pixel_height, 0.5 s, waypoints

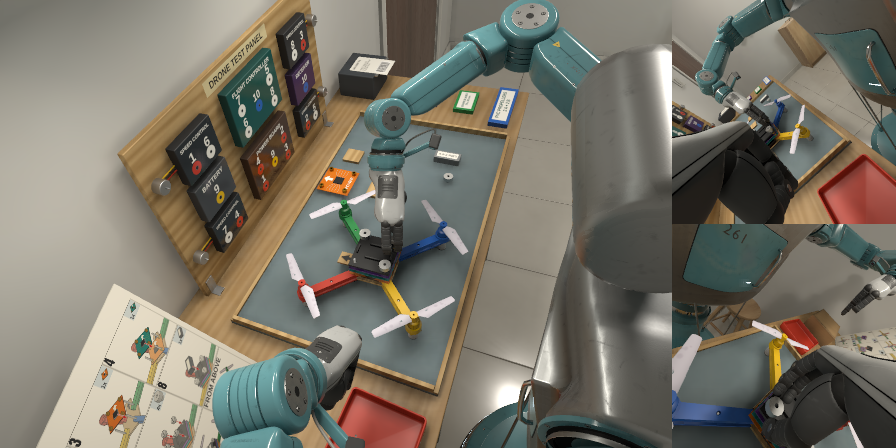R 34 675 548, 0 100 1, -15 1 -99, 29, tips 15 25 124, 24 69 126, 6 70 125. L -56 595 239, 0 100 0, -40 0 -92, 0, tips 21 -44 80, 17 -47 124, 6 -43 74. Base. Camera 778, -8 75 66, 99 11 0

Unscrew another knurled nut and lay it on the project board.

R393236103499591501501t500500500i500500500m500501500 L343382182500500500500t501500499i499499501m500500500
